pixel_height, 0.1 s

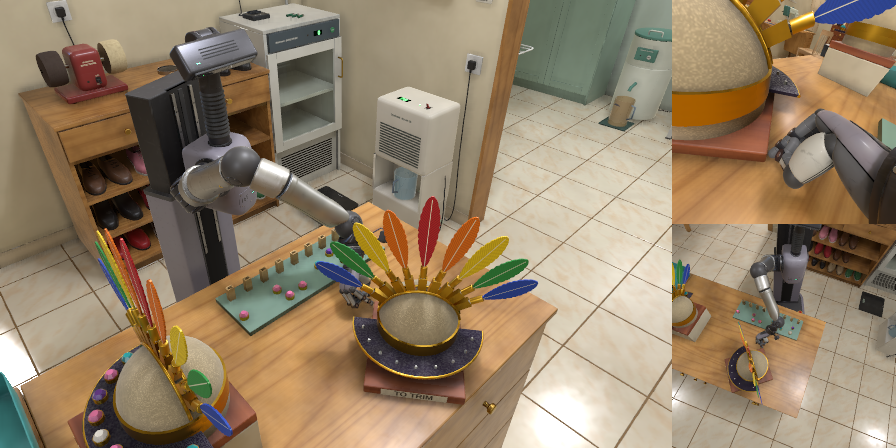R 69 823 808, 49 82 -29, -52 0 -86, 0, tips 17 36 68, 17 29 100, 5 37 63, -9 34 56. Base. Camera 839, -1 58 81, 100 1 0

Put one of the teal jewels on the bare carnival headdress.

R360297044500500499500t500502500i500500500m500500500r500500500 B500500500
